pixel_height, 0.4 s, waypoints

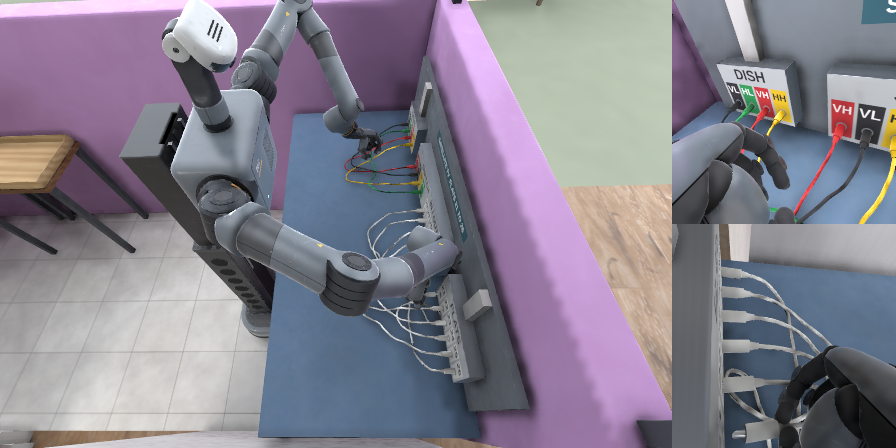R 228 918 312, 38 92 9, -55 30 -78, 0, tips 14 37 107, 24 51 109, 6 45 63, -14 43 56. L 103 847 834, 25 91 -32, -66 -8 -75, 7, tips 17 -30 107, 25 -62 109, 6 -44 75, -13 -40 66. Base. Camera 984, -3 85 53, 100 4 0

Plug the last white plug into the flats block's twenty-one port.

R422295063500500499501t504508497i499493496m500500500r500500500 L371155138500500500501t501501501i500500500m500500500r500500500
